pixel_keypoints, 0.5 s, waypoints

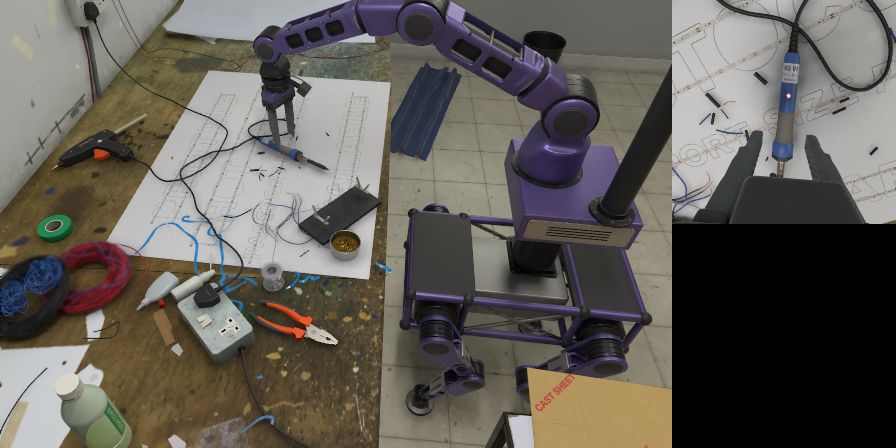R -136 -232 1326, 4 72 70, 60 -58 56, 45. Camera 860, 0 -70 -72

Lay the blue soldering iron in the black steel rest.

R443310507440379508454363505
